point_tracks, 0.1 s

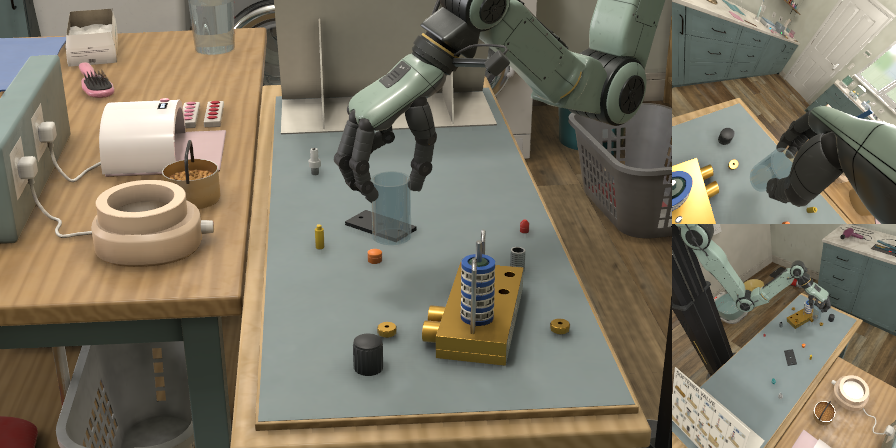R 70 -54 1471, 2 90 44, -95 15 -26, 45, tips 20 21 148, 31 85 150, 8 86 150, -13 50 68. Base. Camera 808, -3 -90 -44
0: (388.3, 94.8, 1.418)
1: (411.6, 178.0, 1.479)
2: (365.1, 185.1, 1.462)
3: (0.020, 0.021, 0.148)
4: (0.031, 0.085, 0.150)
5: (0.008, 0.086, 0.150)
6: (-0.013, 0.050, 0.068)
base: (0.000, 0.000, 0.000)

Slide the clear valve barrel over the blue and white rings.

0: (417.9, 82.4, 1.380)
1: (436.1, 168.9, 1.440)
2: (399.1, 174.6, 1.427)
3: (0.021, 0.031, 0.147)
4: (0.030, 0.081, 0.149)
5: (0.008, 0.081, 0.148)
6: (-0.013, 0.052, 0.067)
